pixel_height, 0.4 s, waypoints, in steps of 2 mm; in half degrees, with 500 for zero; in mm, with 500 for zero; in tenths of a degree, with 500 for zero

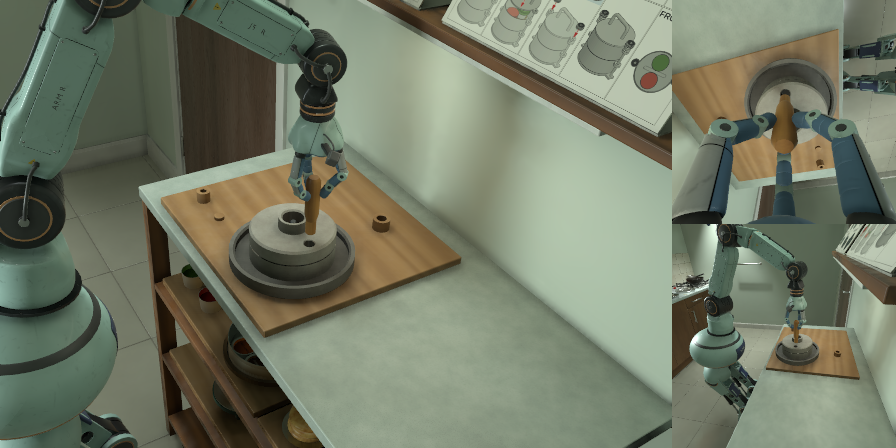R 2 731 1144, 0 100 0, -98 0 19, 21, tips 0 -18 146, 17 9 146, -16 9 146. Base. Camera 1803, 3 57 82, 100 -6 0

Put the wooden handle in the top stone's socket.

R311194531499501501485t500510495i485493493m514493493
